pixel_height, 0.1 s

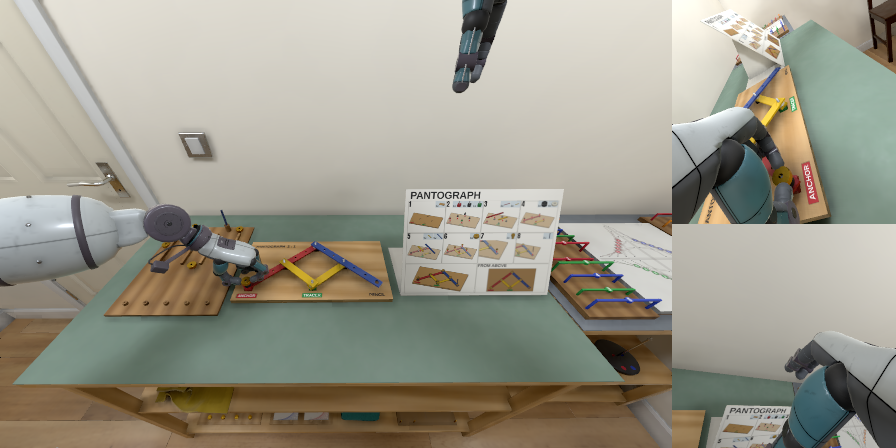R 208 41 433, 0 100 0, 45 0 89, 119, tips 21 -14 152, 30 130 154, 6 130 155. L -252 529 389, 1 100 0, -98 1 -22, 9, tips 25 -37 132, 26 -78 134, 9 -54 90. Base. Camera 570, 0 63 77, 100 0 0

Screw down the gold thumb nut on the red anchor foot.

R464073528500500500500t500500500i500500500m500500500 L247281037500542501491t500494499i501506498m500500496 B500500500
